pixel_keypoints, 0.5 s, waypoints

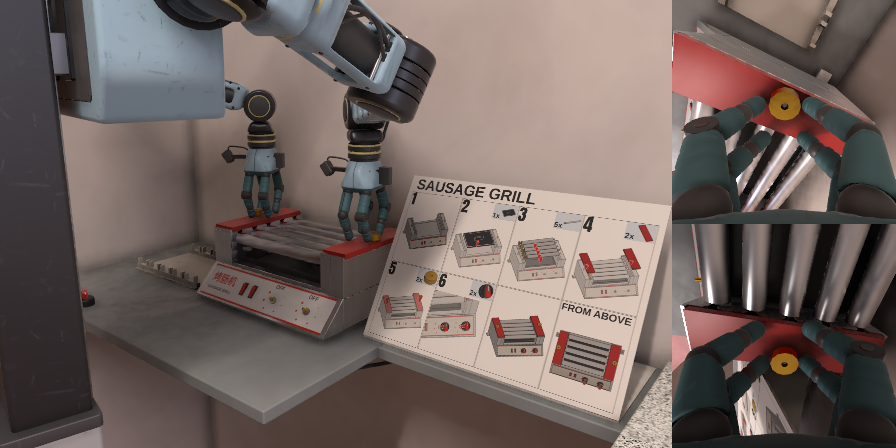R 53 13 1112, 1 97 25, 51 -22 83, 32, tips 19 -24 131, 19 24 131, -19 22 130, -19 -22 130. L -156 -33 1299, 1 97 24, 28 -23 93, 32, tips 19 24 131, 19 -24 132, -19 -21 130, -19 21 131. Base. Camera 445, -1 -97 -24

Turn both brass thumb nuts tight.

R529416480537518484521510477t500505500i500495500m500498502r500502502 L425392514419471506433475522t500495500i500504499m500502500r500497500
